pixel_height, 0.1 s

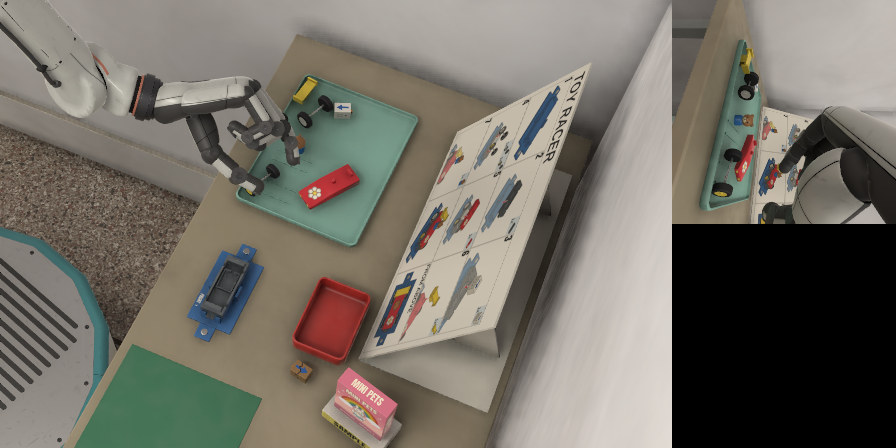R -34 1242 773, 62 54 -58, 77 -24 60, 26, tips 21 33 176, 22 100 178, 9 62 105, -14 57 94, -31 56 84. Camera 1328, 4 88 48, 100 -5 0

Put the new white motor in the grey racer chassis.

R290145086503473502500t500500500i500499500m500500500r500500500l500500500
